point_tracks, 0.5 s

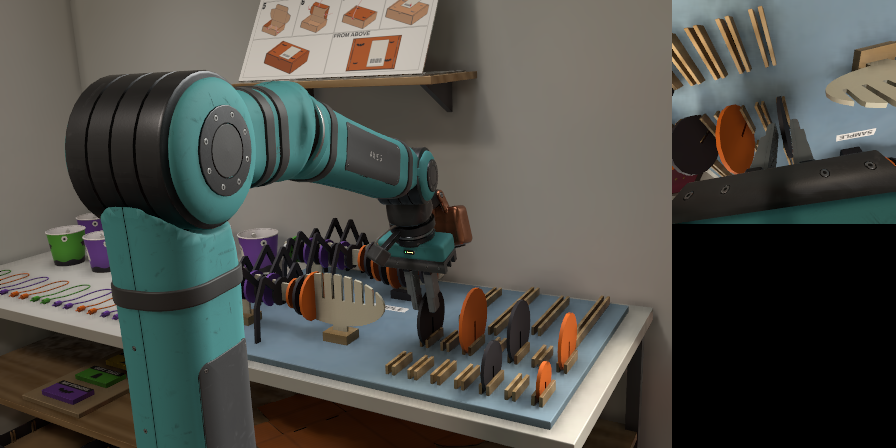R 145 126 1152, 19 88 43, -84 -7 53, 18. Camera 475, -6 -97 -22
0: (413.5, 236.0, 1.101)
1: (435.1, 302.5, 1.142)
2: (413.8, 299.4, 1.162)

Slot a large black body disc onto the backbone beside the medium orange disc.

0: (413.7, 236.7, 1.101)
1: (430.2, 302.5, 1.147)
2: (418.9, 300.8, 1.158)
